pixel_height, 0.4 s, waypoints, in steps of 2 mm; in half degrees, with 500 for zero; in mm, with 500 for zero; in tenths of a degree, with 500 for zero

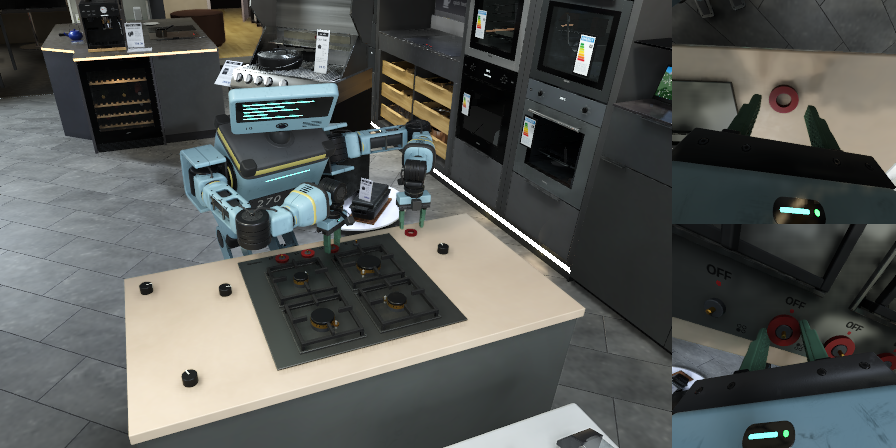R -14 922 1486, 0 100 0, -58 0 -82, 42. L 266 904 1602, 1 100 -1, 99 0 17, 61. Base. Camera 1812, 0 49 87, 100 0 0

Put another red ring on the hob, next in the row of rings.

R331245444500500500488 L410229443500500500500 B500500500
